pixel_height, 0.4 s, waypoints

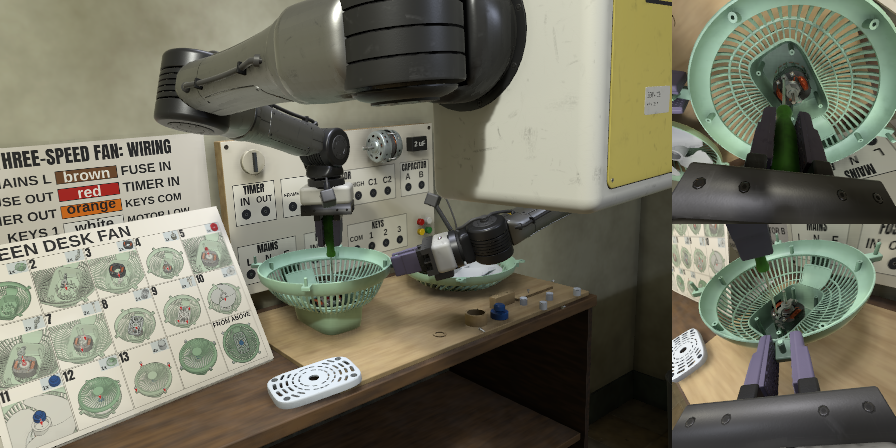R 105 298 1040, -95 26 19, 20 0 98, 16. L -26 243 1047, 0 100 0, -99 0 14, 19. Base. Camera 431, -1 20 98, 100 6 0

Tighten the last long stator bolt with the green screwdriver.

R399263133500500500493 L329237190500445500492 B500500500
